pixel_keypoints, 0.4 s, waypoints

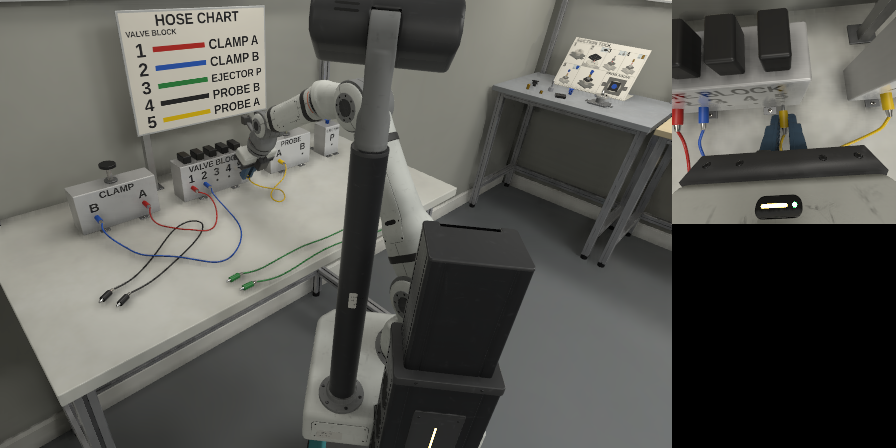R -269 -151 1321, -42 49 76, 71 -35 61, 12. Base. Camera 1513, 7 -84 -54

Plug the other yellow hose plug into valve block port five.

R419385507405423510411421504 B500500500
